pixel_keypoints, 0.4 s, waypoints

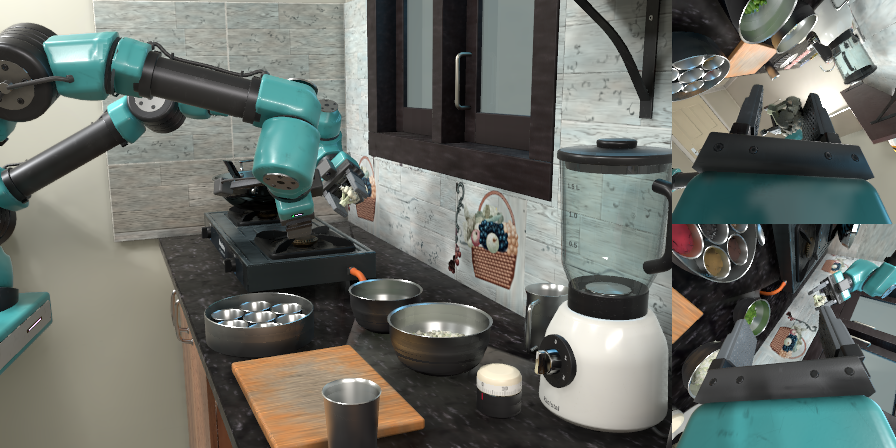R -70 -28 1122, -1 34 94, -24 -91 33, 78. L 28 -50 1410, 31 64 -70, 70 -65 -28, 48. Camera 465, -2 -98 -20

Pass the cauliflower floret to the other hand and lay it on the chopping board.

R475453522482512536467429515 L490438461513456446487483436
